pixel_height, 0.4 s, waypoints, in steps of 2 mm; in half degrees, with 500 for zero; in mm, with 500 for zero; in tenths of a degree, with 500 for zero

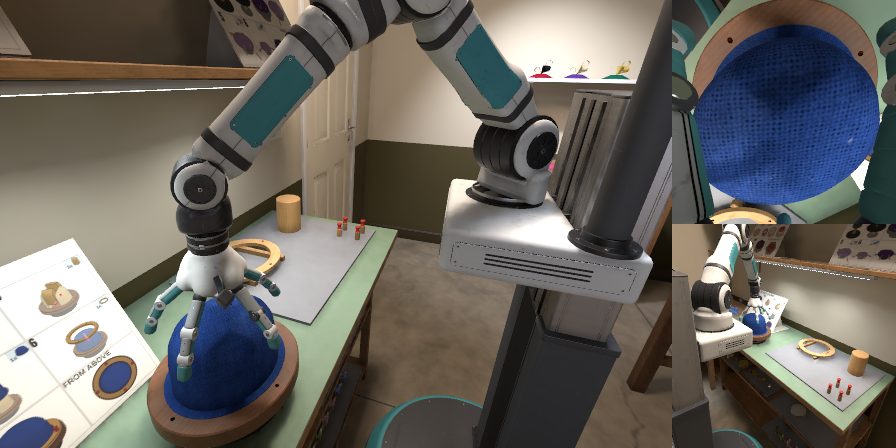R -187 388 452, 0 100 0, -90 0 43, 158, tips 0 -108 135, 105 -34 133, 64 87 135, -63 87 135, -108 -35 132. Base. Camera 1349, 1 40 92, 100 -2 0

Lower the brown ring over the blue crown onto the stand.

R215273526498509506499t500500500i498500501m500500500r500500500l504501503 B500500500
